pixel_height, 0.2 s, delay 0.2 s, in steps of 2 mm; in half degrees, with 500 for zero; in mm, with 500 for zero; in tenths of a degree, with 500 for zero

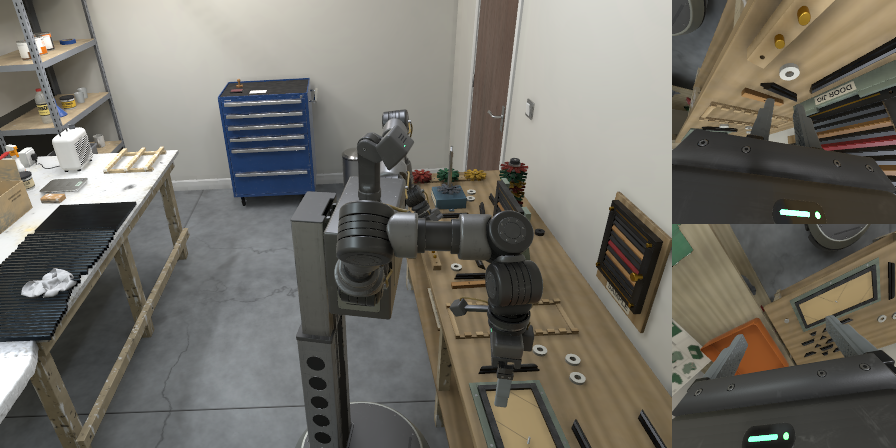R 266 722 681, 0 100 0, 22 0 98, 110. L 370 1100 1765, 49 78 -39, 80 -24 55, 28. Base. Camera 2001, -2 49 87, 100 5 0

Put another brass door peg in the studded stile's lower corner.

R498374639 L435246429494482524500 B500500500
